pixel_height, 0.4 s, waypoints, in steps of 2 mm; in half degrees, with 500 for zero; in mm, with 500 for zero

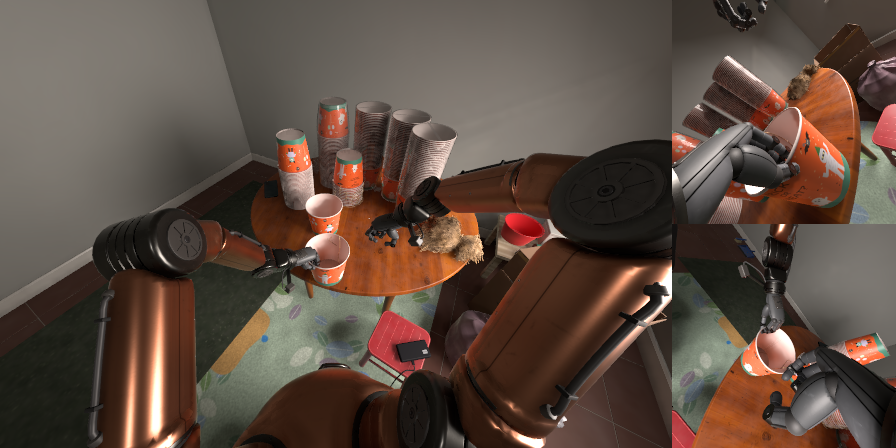R 130 504 414, 8 100 -4, -89 9 45, 11, tips 15 23 90, 14 56 92, 5 37 62, -9 34 56. L -74 651 436, 20 96 17, -75 27 -60, 0, tips 13 -34 104, 17 -45 105, 3 -41 105, -10 -40 102. Camera 1514, 0 71 70, 100 0 0

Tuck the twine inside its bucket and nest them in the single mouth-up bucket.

R381243506499501500501t500500500i500500499m500500500r500500500 L313264433500500500500t500492497i500506498m500502499r500501500
